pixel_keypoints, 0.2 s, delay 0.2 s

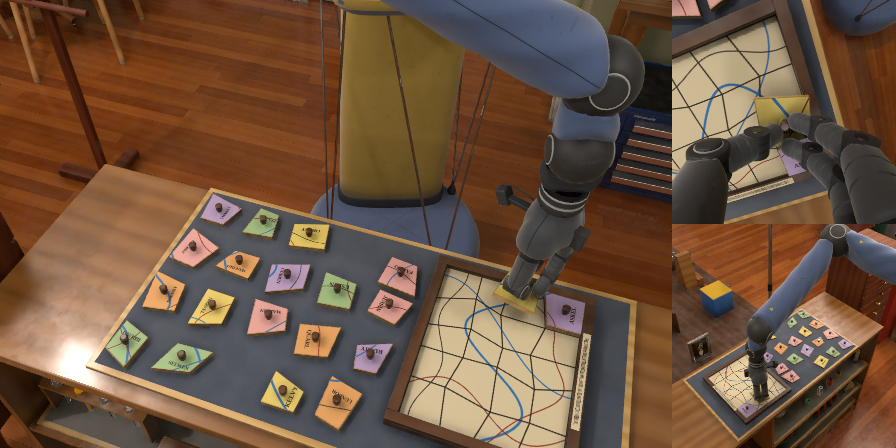R 288 89 958, 0 67 75, 70 -53 48, 0, tips 0 -12 175, 15 14 178, -15 8 175. Base. Camera 1646, 0 -68 -74

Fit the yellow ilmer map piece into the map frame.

R715523509695606508698595507t500503499i500493497m500501501 B500500500
